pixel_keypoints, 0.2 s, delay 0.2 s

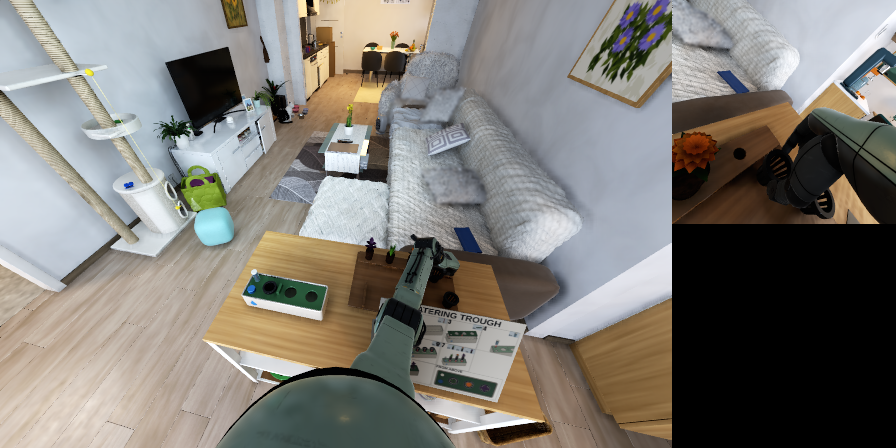R 446 209 983, 4 70 71, 98 -18 12, 31, tips 19 21 149, 20 90 150, 8 53 85, -13 48 76. Base. Camera 930, 0 -71 -70

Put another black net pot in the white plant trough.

R606533455595561459601559458t501513498i501487498m500500495r500501496 B500500500
